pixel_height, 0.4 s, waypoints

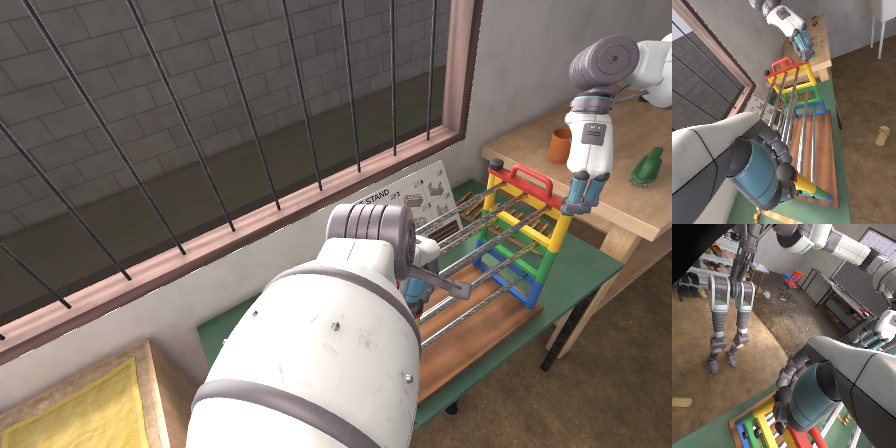R 426 505 560, 3 100 8, -42 8 -90, 22, tips 22 38 152, 33 79 154, 9 82 154. L 65 504 343, -4 100 -8, -45 -9 -89, 23, tips 21 -35 152, 34 -79 154, 9 -78 154. Base. Camera 918, -9 67 74, 99 13 0

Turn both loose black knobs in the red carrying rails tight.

R573199412500535500484t501519494i499490497m500493497 L412300414500536500483t502473492i498517495m500512495 B500500500
